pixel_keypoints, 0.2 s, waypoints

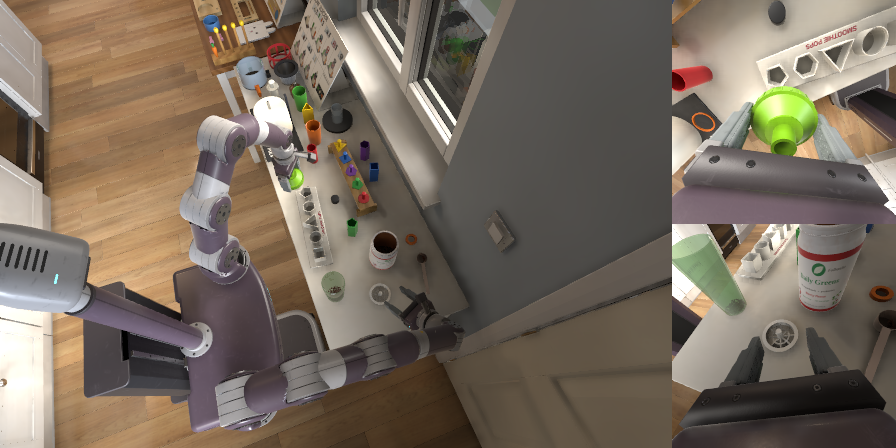R 193 238 1153, -53 -30 79, 73 -63 25, 60. L -156 -162 1262, 5 42 91, -30 87 -39, 83. Base. Camera 1228, -5 -43 -90

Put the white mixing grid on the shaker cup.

R583635498546626494561597498 L446426433442467446464445432 B500500500
